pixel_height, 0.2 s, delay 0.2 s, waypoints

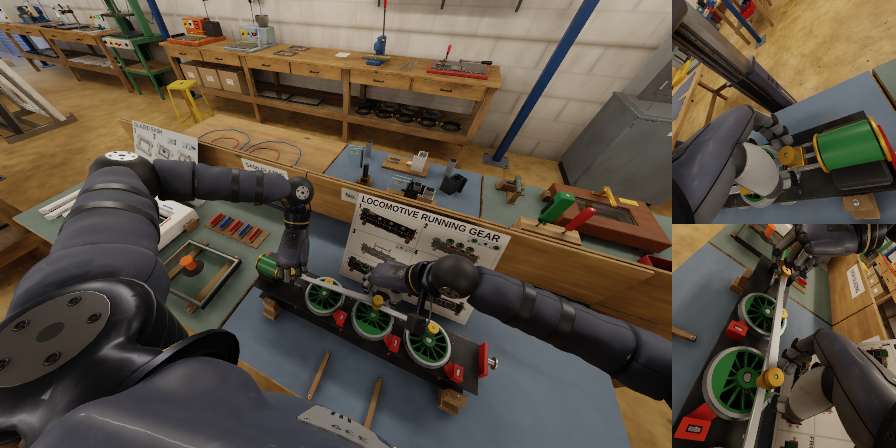R 110 539 240, 2 100 1, -81 1 59, 32, tips 15 24 124, 21 73 126, 6 69 125, -10 40 66, -21 39 59. L -122 540 315, 0 100 0, 17 0 99, 31, tips 15 -24 124, 24 -69 125, 6 -69 125, -10 -40 66, -22 -39 59. Base. Camera 719, 0 74 67, 100 0 0

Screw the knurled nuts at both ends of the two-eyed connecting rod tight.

R378298181499415501499t500499500i503495500m500500500r500500500l500500500 L290270180500417499501t500500500i500500500m500500500r500500500l501500500 B500500500
